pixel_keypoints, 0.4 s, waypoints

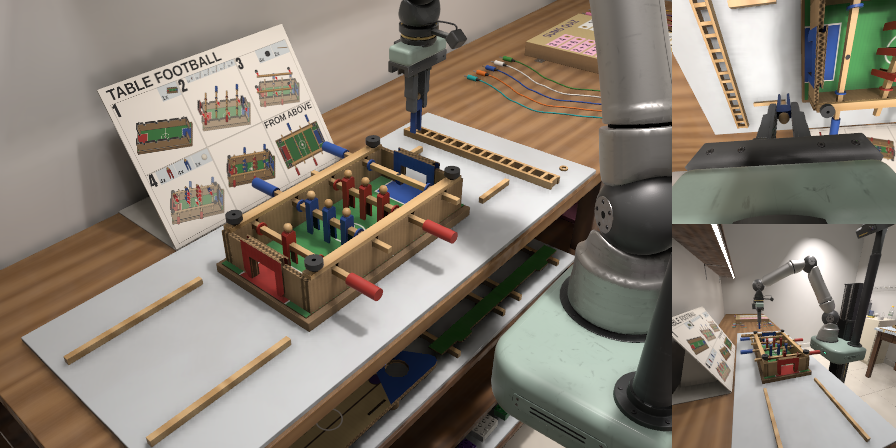R 151 -227 1284, 4 82 57, -69 43 -58, 19. Base. Camera 715, -4 -82 -57

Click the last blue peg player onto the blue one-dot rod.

R567251427569347427561352435 B500501500
